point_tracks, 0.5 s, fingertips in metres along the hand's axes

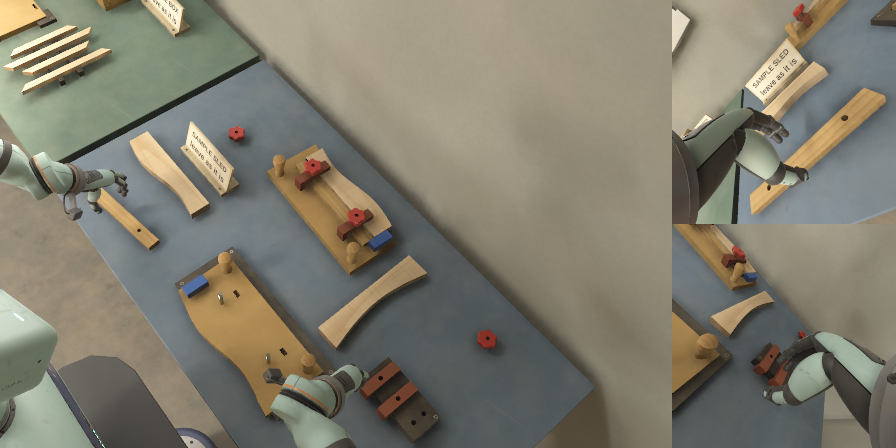R 10 290 1117, -5 51 86, 77 -53 36, 34, tips 13 16 105, 18 63 105, 3 63 105. L -488 -51 1399, -5 52 85, -66 62 -42, 49, tips 13 -9 105, 18 -71 105, 4 -71 105. Base. Camera 2066, 5 -51 -86
0: (345.1, 368.4, 1.014)
1: (328.7, 400.7, 1.107)
2: (352.7, 381.1, 1.127)
3 thumb: (0.013, 0.016, 0.105)
4 index: (0.018, 0.063, 0.105)
5 middle: (0.003, 0.063, 0.105)
10: (94.7, 166.4, 1.296)
11: (96.5, 209.1, 1.384)
12: (122.4, 189.6, 1.413)
13 thumb: (0.013, -0.009, 0.105)
14 index: (0.018, -0.071, 0.105)
15 middle: (0.004, -0.071, 0.105)
base: (0.000, 0.000, 0.000)

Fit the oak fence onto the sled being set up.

0: (345.0, 368.3, 1.014)
1: (328.7, 400.7, 1.107)
2: (352.7, 381.0, 1.127)
3 thumb: (0.013, 0.015, 0.105)
10: (97.4, 170.5, 1.309)
11: (100.8, 211.2, 1.399)
12: (122.9, 194.5, 1.424)
13 thumb: (0.013, -0.014, 0.105)
14 index: (0.018, -0.066, 0.105)
15 middle: (0.004, -0.066, 0.105)
